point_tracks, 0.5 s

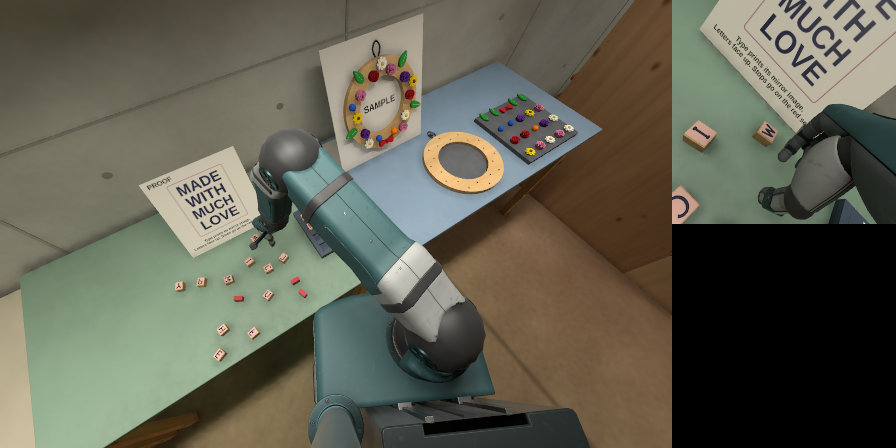R -236 53 975, 7 62 78, -64 -57 51, 21, tips 15 22 124, 15 72 125, 7 44 74. Base. Camera 945, 0 -49 -87
0: (257.2, 216.3, 0.881)
1: (270.2, 241.9, 0.965)
2: (264.0, 234.8, 0.986)
3: (0.015, 0.022, 0.124)
4: (0.015, 0.072, 0.125)
5: (0.007, 0.044, 0.074)
base: (0.000, 0.000, 0.000)

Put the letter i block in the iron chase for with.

0: (235.7, 232.2, 0.873)
1: (251.2, 258.2, 0.950)
2: (245.1, 251.4, 0.973)
4: (0.015, 0.071, 0.125)
5: (0.007, 0.044, 0.073)
